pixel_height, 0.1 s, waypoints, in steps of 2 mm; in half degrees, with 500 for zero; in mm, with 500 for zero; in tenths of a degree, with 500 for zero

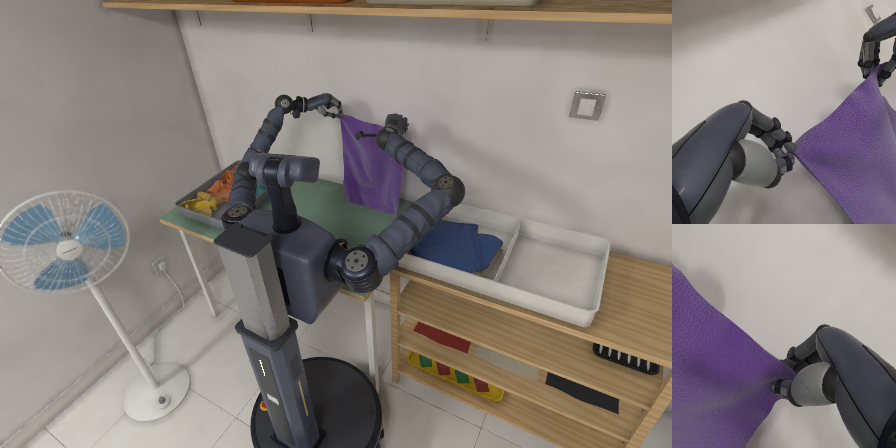R 155 708 1488, 19 74 64, 22 -67 71, 0, tips 15 39 125, 22 53 126, 3 50 127, -13 47 122, -27 49 109. L -51 678 1626, 65 75 15, -73 67 -17, 0, tips 15 -43 122, 23 -55 125, 6 -51 123, -10 -43 56, -22 -42 51. Base. Camera 1880, -6 60 80, 100 9 0

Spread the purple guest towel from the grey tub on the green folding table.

R393140566496494501501t501519493i499491497m501494497l500500500 L339122581500499500500t502495498i499505498m500500500r500500500l501500500 B500500500
